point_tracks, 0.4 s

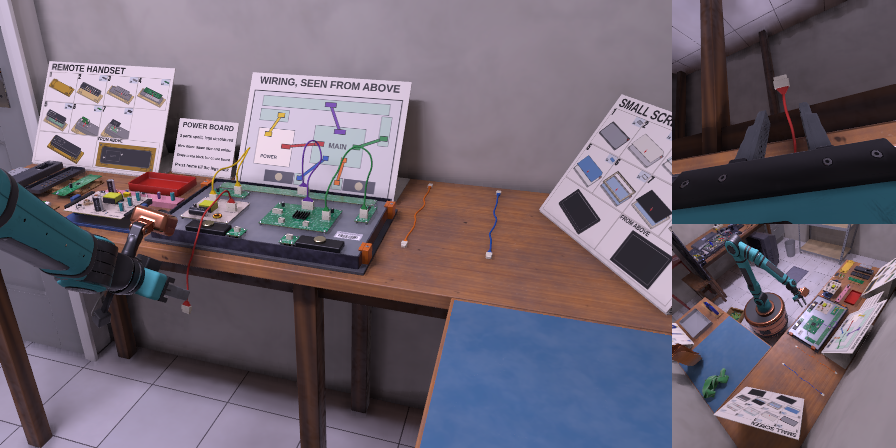R -319 132 1102, 38 31 87, -87 -21 45, 38. Base. Camera 1347, -1 -90 -44
0: (130.4, 276.6, 0.998)
1: (183.9, 294.0, 1.089)
2: (162.2, 286.4, 1.115)
base: (0.000, 0.000, 0.000)

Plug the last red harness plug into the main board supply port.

0: (140.6, 290.4, 1.031)
1: (192.6, 304.5, 1.122)
2: (171.5, 296.7, 1.149)
